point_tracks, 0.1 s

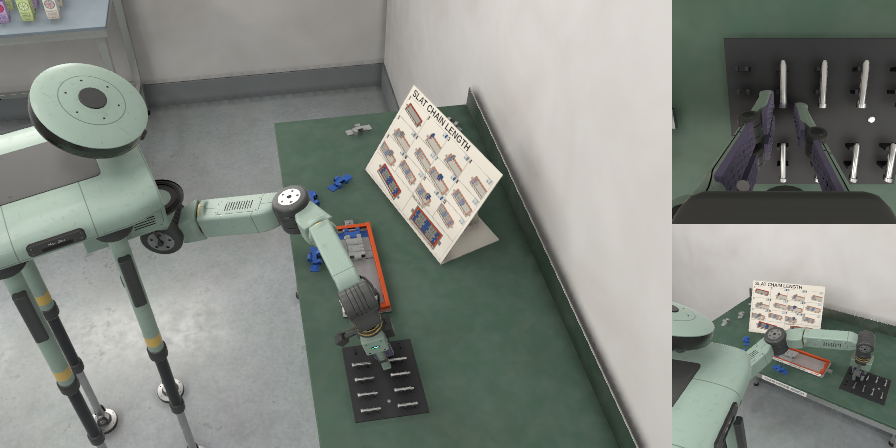R 114 315 1675, 28 63 73, 14 72 -68, 20. Base. Camera 2349, -1 -68 -73
0: (371.2, 330.6, 1.588)
1: (381.7, 349.7, 1.689)
2: (385.0, 364.3, 1.662)
base: (0.000, 0.000, 0.000)

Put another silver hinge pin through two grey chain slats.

0: (371.0, 330.8, 1.590)
1: (381.7, 350.7, 1.690)
2: (384.6, 363.7, 1.665)
